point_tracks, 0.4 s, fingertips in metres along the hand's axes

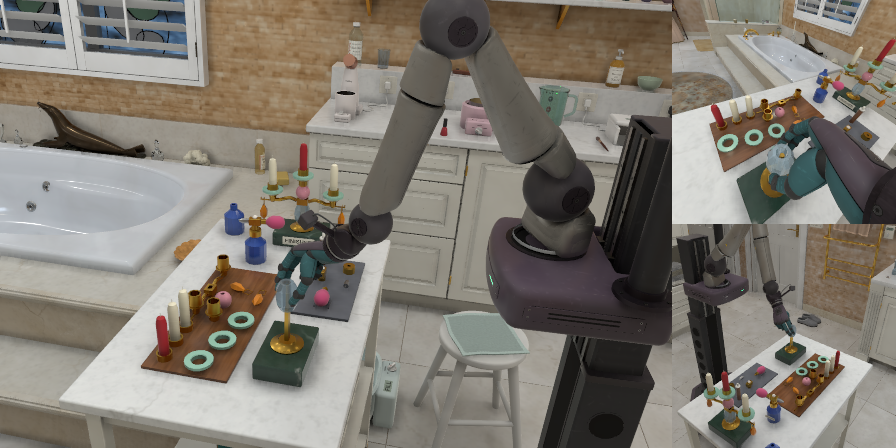R -92 133 1131, -43 88 18, -44 -38 81, 38, tips 16 20 124, 24 73 126, 6 73 125, -10 43 56, -22 41 51. Base. Camera 1602, 4 -90 -44
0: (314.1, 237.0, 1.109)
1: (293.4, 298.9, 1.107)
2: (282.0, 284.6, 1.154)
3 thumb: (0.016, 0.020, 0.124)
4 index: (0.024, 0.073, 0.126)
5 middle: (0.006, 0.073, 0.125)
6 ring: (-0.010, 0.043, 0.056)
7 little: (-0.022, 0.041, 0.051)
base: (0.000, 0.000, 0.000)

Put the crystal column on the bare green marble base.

0: (314.0, 265.5, 1.136)
1: (292.3, 324.0, 1.140)
2: (283.9, 312.7, 1.175)
3 thumb: (0.017, 0.035, 0.121)
4 index: (0.023, 0.065, 0.124)
5 middle: (0.006, 0.066, 0.123)
6 ring: (-0.011, 0.042, 0.056)
